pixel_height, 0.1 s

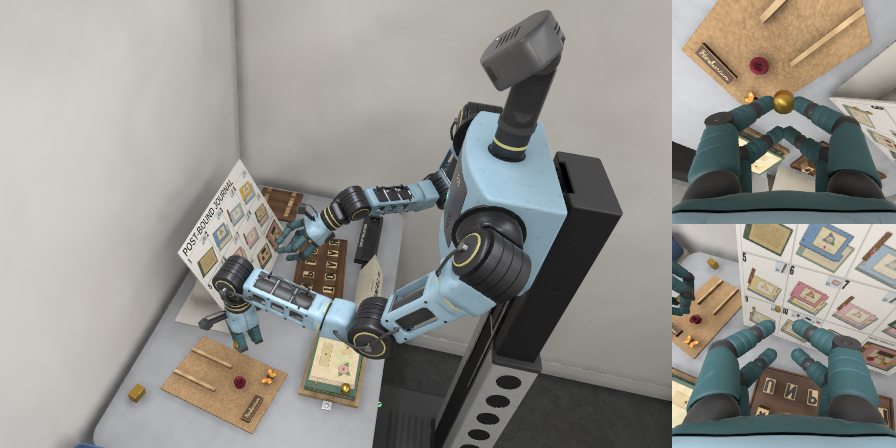R -50 886 939, -75 65 -13, -17 0 99, 16, tips 19 -16 131, 19 16 131, -19 16 131, -19 -16 131. L -124 967 708, 8 100 4, -50 0 87, 16, tips 18 15 130, 19 -17 130, -19 -6 127, -19 6 127. Base. Camera 1083, 6 64 76, 100 -9 0

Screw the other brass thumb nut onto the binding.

R285248197t500500500m500500501 L243339120500527500485t500486494i500523489m500511494r500489494 B500500500
